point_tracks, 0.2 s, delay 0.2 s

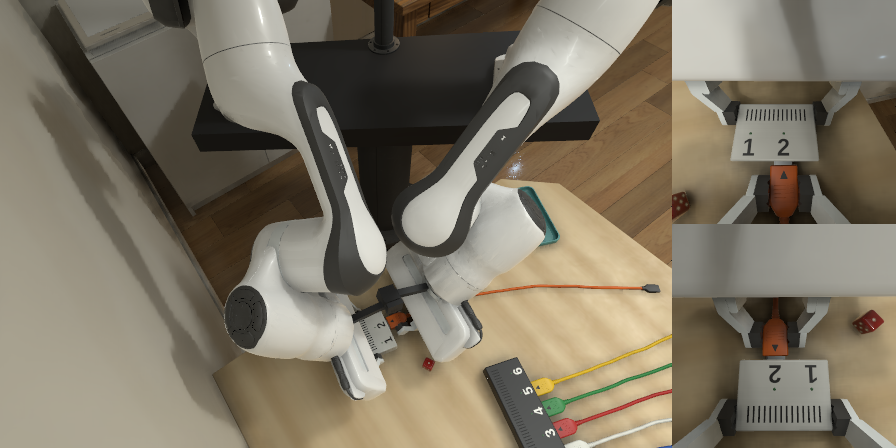R 49 187 714, 55 29 78, 36 77 -53, 70. L 107 160 729, -57 63 52, -36 -76 53, 21. Camera 722, -9 -54 -84
0: (323.1, 328.4, 0.620)
1: (354.0, 311.7, 0.738)
2: (375.4, 360.5, 0.690)
10: (448.0, 277.0, 0.666)
11: (392.6, 306.6, 0.740)
12: (403.4, 328.1, 0.718)

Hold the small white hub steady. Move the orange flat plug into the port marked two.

0: (329.5, 326.9, 0.627)
1: (360.0, 313.0, 0.742)
2: (379.2, 355.9, 0.700)
10: (441.9, 279.2, 0.666)
11: (389.4, 314.0, 0.733)
12: (394.6, 324.7, 0.722)
